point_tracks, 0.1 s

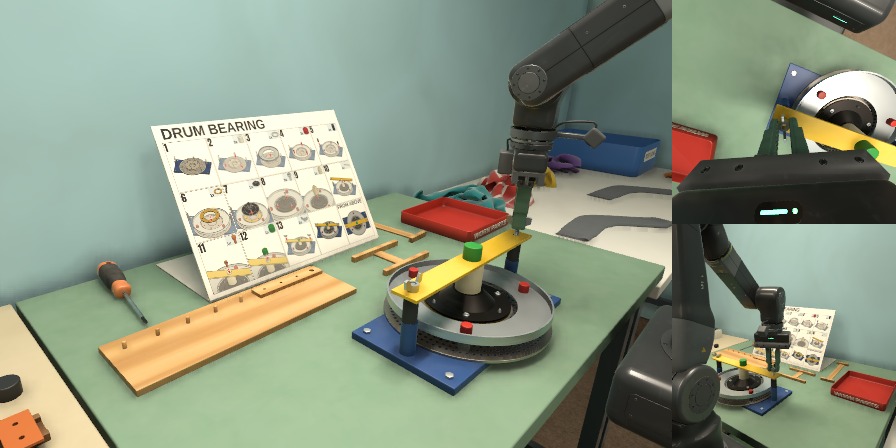R 305 -7 791, -2 94 34, -33 32 -89, 15. Base. Camera 1239, 2 -94 -34
0: (529.7, 147.1, 0.750)
1: (517.9, 215.5, 0.807)
2: (518.1, 221.9, 0.776)
base: (0.000, 0.000, 0.000)

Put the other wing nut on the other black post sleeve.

0: (529.3, 149.2, 0.751)
1: (517.6, 218.7, 0.801)
2: (517.7, 222.5, 0.783)
